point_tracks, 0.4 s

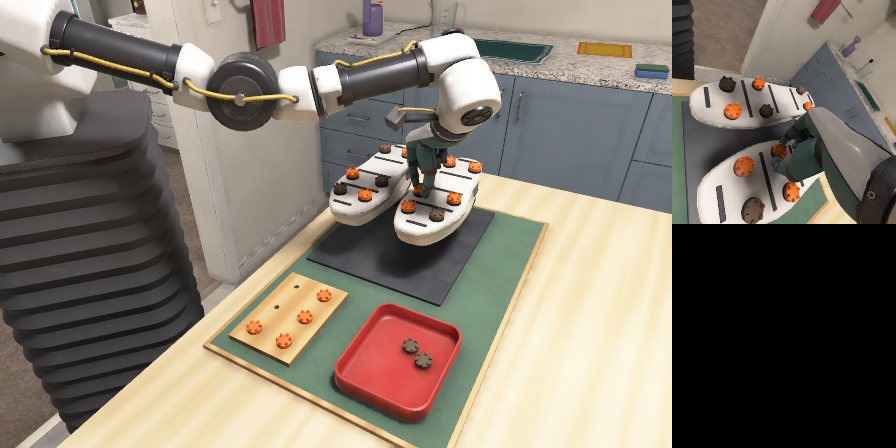R 149 -68 861, 4 83 56, -26 -53 81, 12, tips 15 27 124, 15 64 126, 7 43 74, -10 40 66, -22 40 59. Base. Camera 1445, -4 -83 -56
0: (423.7, 120.2, 0.794)
1: (423.1, 188.6, 0.848)
2: (415.8, 180.2, 0.874)
3: (0.015, 0.027, 0.124)
4: (0.015, 0.064, 0.126)
5: (0.007, 0.043, 0.074)
6: (-0.010, 0.040, 0.066)
7: (-0.022, 0.040, 0.059)
base: (0.000, 0.000, 0.000)

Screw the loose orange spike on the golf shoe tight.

0: (424.1, 120.7, 0.794)
1: (419.9, 187.6, 0.853)
2: (419.1, 182.1, 0.869)
3: (0.017, 0.049, 0.118)
4: (0.018, 0.045, 0.119)
5: (0.007, 0.043, 0.070)
6: (-0.010, 0.040, 0.062)
7: (-0.020, 0.040, 0.056)
